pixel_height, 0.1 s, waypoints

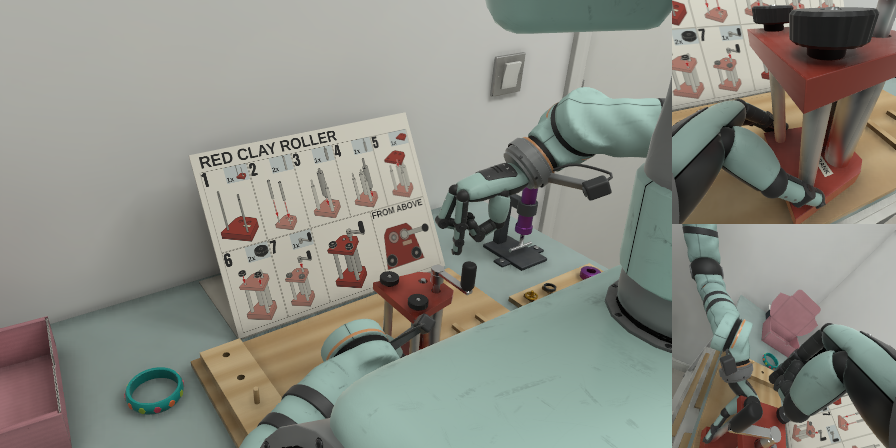R 147 368 619, -30 94 -15, -93 -33 -16, 0, tips 18 37 67, 15 39 104, 5 37 62. L 88 578 664, 59 74 34, 51 -2 -86, 76, tips 15 5 104, 20 -82 107, 5 -85 107. Base. Camera 614, 0 48 88, 100 0 0

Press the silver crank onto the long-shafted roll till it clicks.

R457239256t499500500i500501501m500500500 L395356033501500502485t497488501i500505501m500505500 B500500500
